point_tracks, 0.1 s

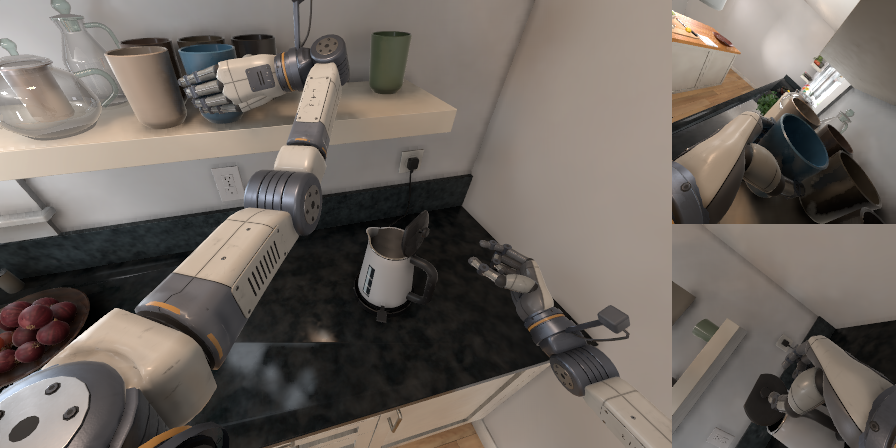R 288 58 537, -76 -48 43, 65 -53 55, 26, tips 15 18 124, 15 75 125, 6 44 74, -10 40 66, -22 39 59. L -223 -269 502, -75 -23 62, 64 -52 57, 86, tips 15 1 125, 21 -103 125, 4 -96 125, -13 -97 121, -27 -96 106. Camera 707, 0 -75 -66
0: (547.6, 288.1, 0.485)
1: (476.5, 259.6, 0.524)
2: (484.7, 245.9, 0.550)
3: (0.015, 0.018, 0.124)
4: (0.015, 0.075, 0.125)
5: (0.006, 0.044, 0.074)
6: (-0.010, 0.040, 0.066)
7: (-0.022, 0.039, 0.059)
10: (250.1, 69.9, 0.427)
11: (238.4, 71.6, 0.532)
12: (187.1, 84.1, 0.472)
13: (0.015, 0.001, 0.125)
14: (0.021, -0.103, 0.125)
15: (0.004, -0.096, 0.125)
16: (-0.013, -0.097, 0.121)
17: (-0.027, -0.096, 0.106)

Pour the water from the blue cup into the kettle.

0: (547.6, 288.0, 0.485)
1: (476.5, 259.6, 0.524)
2: (484.7, 245.9, 0.550)
3: (0.016, 0.019, 0.124)
5: (0.006, 0.043, 0.074)
7: (-0.021, 0.039, 0.059)
10: (250.1, 69.9, 0.427)
11: (234.6, 72.5, 0.527)
12: (192.0, 83.1, 0.477)
13: (0.016, -0.026, 0.124)
14: (0.021, -0.091, 0.128)
15: (0.004, -0.088, 0.125)
16: (-0.013, -0.092, 0.122)
17: (-0.027, -0.097, 0.106)
